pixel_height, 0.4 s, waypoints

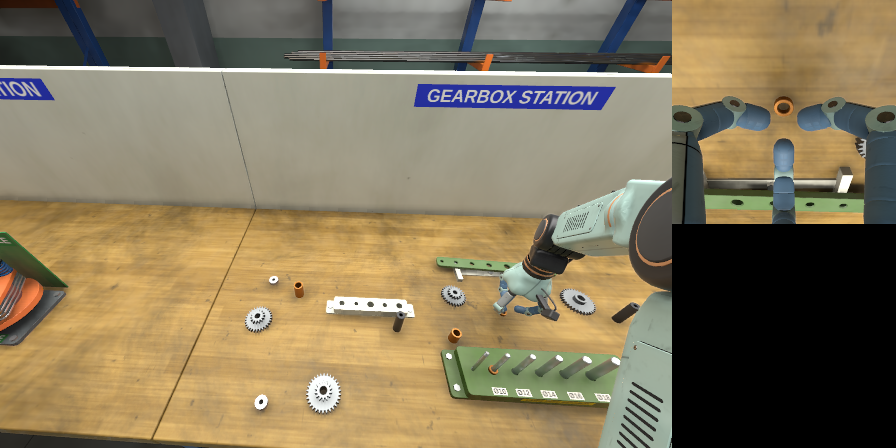R 443 611 367, 0 100 -1, -84 0 55, 25, tips 0 -21 133, 18 10 133, -18 10 132. Base. Camera 646, 0 66 75, 100 0 0

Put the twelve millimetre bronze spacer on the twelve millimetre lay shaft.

R501313000500500500504t500498500i502501500m498502500 B500500500
